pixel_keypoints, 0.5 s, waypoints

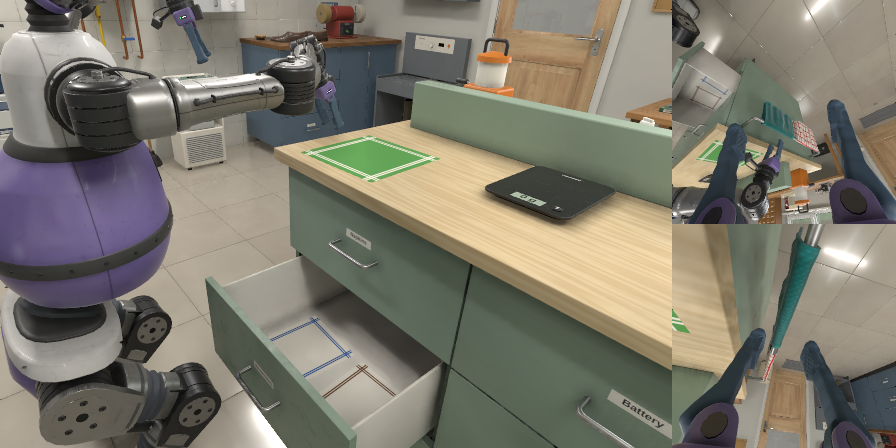R -14 -298 1236, 30 68 67, -63 -38 68, 46. L -369 -469 1193, 31 81 51, -19 -47 86, 100. Camera 1222, 3 -88 -47

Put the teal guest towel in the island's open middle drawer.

R490333549506388549495380541 L347180500369244500366252500
